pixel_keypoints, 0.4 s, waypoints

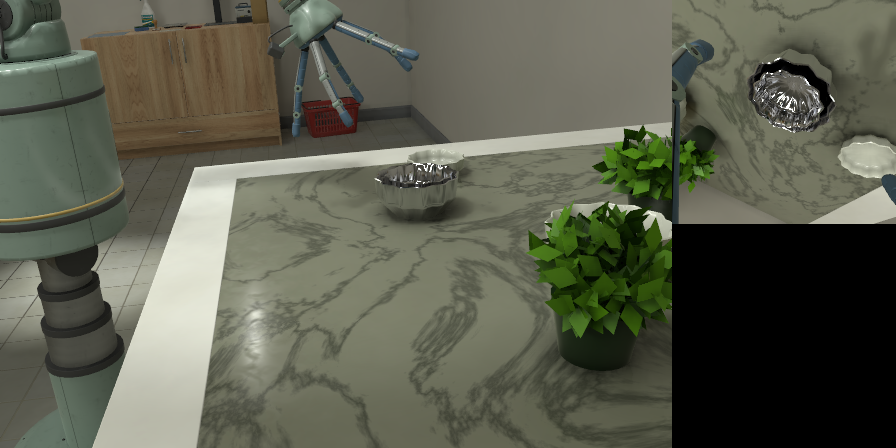R 57 -224 1193, 59 77 23, 37 -51 77, 182, tips 0 -100 192, 138 -45 165, 59 81 192, -59 81 191, -137 -44 167. Camera 446, -7 -93 -36

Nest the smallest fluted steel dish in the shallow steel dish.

done
